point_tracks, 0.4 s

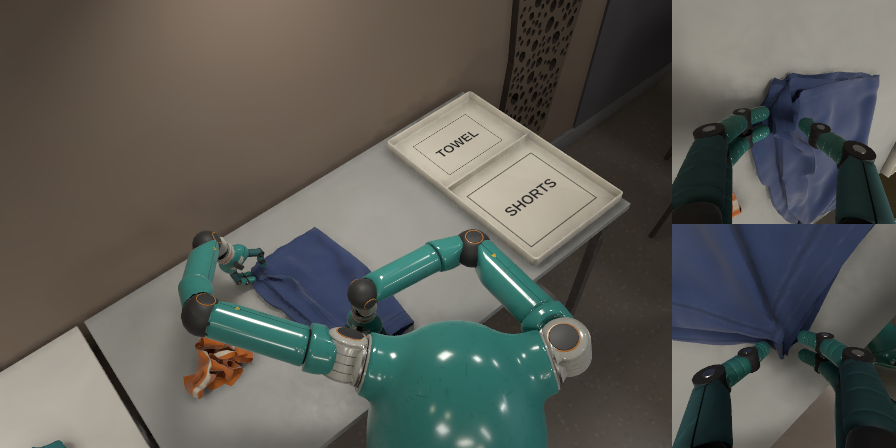R 78 312 1705, 7 64 77, 93 24 -28, 30, tips 0 -24 145, 12 23 146, -12 23 146. L -232 132 1887, 44 34 83, 69 -72 -7, 32, tips 0 25 145, 12 -24 147, -12 -24 147. Base. Camera 2367, -7 -63 -77
0: (363.4, 318.6, 1.613)
1: (356.0, 340.0, 1.712)
2: (374.2, 345.5, 1.698)
3: (0.000, -0.024, 0.145)
4: (0.012, 0.023, 0.146)
5: (-0.012, 0.023, 0.146)
10: (230.7, 256.4, 1.787)
11: (260.6, 262.3, 1.885)
12: (248.2, 275.3, 1.889)
13: (0.000, 0.025, 0.145)
14: (0.012, -0.024, 0.147)
15: (-0.012, -0.024, 0.147)
base: (0.000, 0.000, 0.000)

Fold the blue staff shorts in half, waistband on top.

0: (363.8, 311.9, 1.587)
1: (356.3, 332.0, 1.690)
2: (374.5, 341.4, 1.669)
3: (0.000, -0.026, 0.145)
4: (0.012, 0.025, 0.146)
5: (-0.012, 0.025, 0.146)
10: (229.4, 249.4, 1.762)
11: (258.0, 258.4, 1.862)
12: (244.0, 271.7, 1.862)
13: (0.000, 0.027, 0.145)
14: (0.012, -0.025, 0.147)
15: (-0.012, -0.025, 0.147)
